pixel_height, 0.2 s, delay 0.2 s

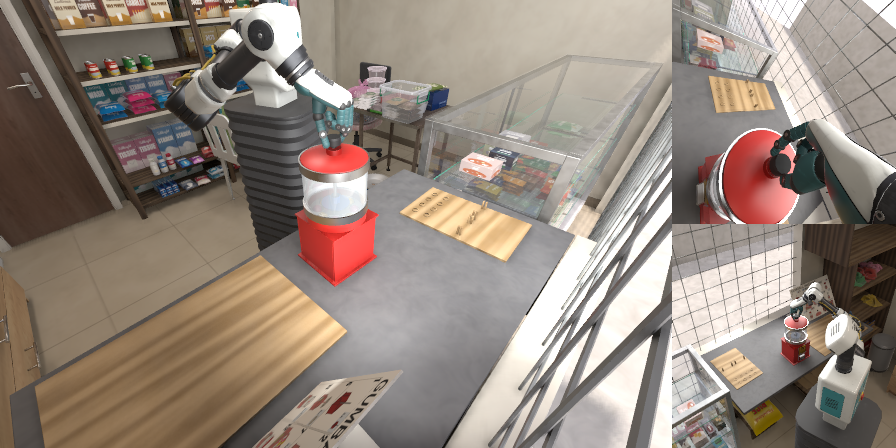R -10 247 610, 1 100 -3, 100 -1 -5, 6, tips 1 31 124, 32 59 125, 7 45 70, -10 42 62, -22 41 56. Base. Camera 584, -2 61 79, 100 3 0

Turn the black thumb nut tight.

R333138338500500500494t512506498i491493496m500500499r500500500l500500500 B500500500
